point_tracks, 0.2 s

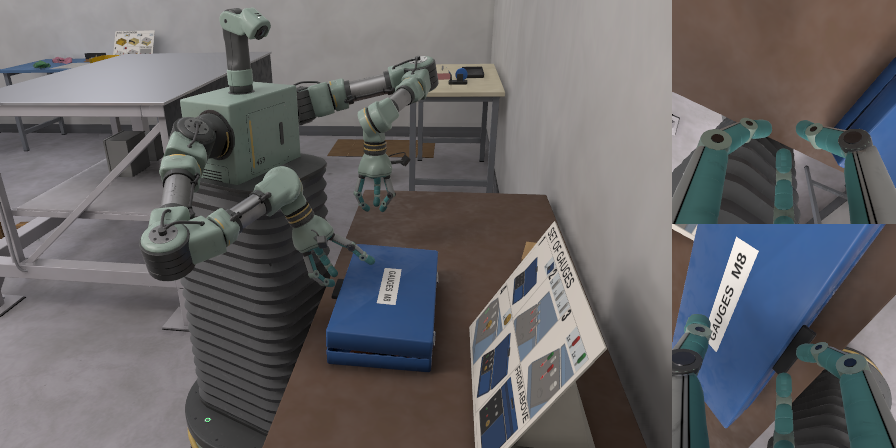R 0 114 1314, 48 82 32, -86 38 33, 74, tips 0 -88 144, 20 12 147, -20 12 147. L 108 -53 1586, 3 91 40, 76 24 -60, 31, tips 0 23 147, 20 -12 146, -20 -12 147. Base. Camera 735, -4 -91 -40
0: (308.9, 230.4, 1.276)
1: (353.2, 265.8, 1.298)
2: (317.4, 280.4, 1.330)
3: (0.000, -0.088, 0.144)
4: (0.020, 0.012, 0.147)
5: (-0.020, 0.012, 0.147)
10: (374.1, 162.1, 1.538)
11: (381.9, 205.9, 1.571)
12: (367.0, 201.9, 1.601)
13: (0.000, 0.023, 0.147)
14: (0.020, -0.012, 0.146)
15: (-0.020, -0.012, 0.147)
base: (0.000, 0.000, 0.000)

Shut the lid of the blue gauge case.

0: (329.7, 223.7, 1.266)
1: (367.6, 265.7, 1.291)
2: (329.1, 275.0, 1.320)
4: (0.021, 0.012, 0.147)
5: (-0.020, 0.011, 0.146)
10: (374.2, 162.0, 1.538)
11: (381.9, 205.9, 1.571)
12: (367.1, 201.9, 1.602)
14: (0.021, -0.012, 0.147)
